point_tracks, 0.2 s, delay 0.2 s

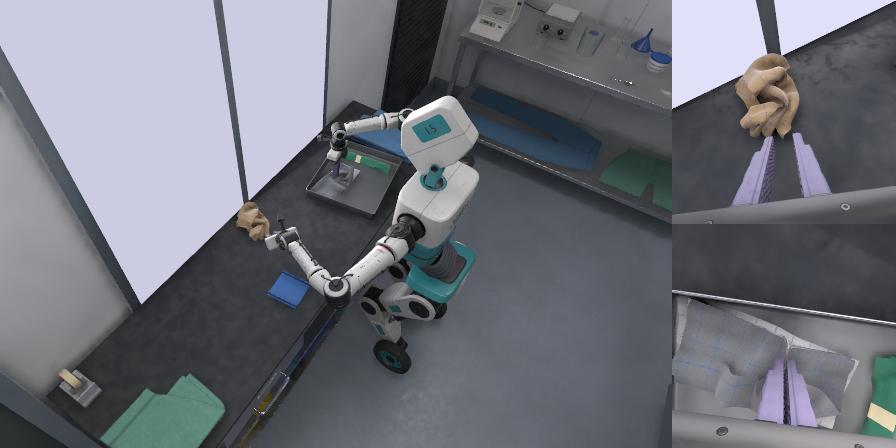R -1 -243 2245, -5 63 78, 40 -70 59, 3. L -268 51 1964, -39 -4 92, 86 -37 35, 25. Base. Camera 1639, 6 -62 -78
0: (336.2, 153.5, 2.152)
1: (333.9, 173.7, 2.238)
2: (335.9, 170.6, 2.252)
10: (278.9, 237.0, 1.854)
11: (275.7, 233.0, 1.972)
12: (265.8, 237.2, 1.956)
base: (0.000, 0.000, 0.000)

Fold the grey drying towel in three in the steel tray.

0: (337.7, 150.3, 2.136)
1: (335.5, 170.5, 2.224)
2: (337.2, 167.9, 2.235)
10: (279.0, 237.0, 1.854)
11: (275.7, 233.1, 1.972)
12: (265.8, 237.2, 1.956)
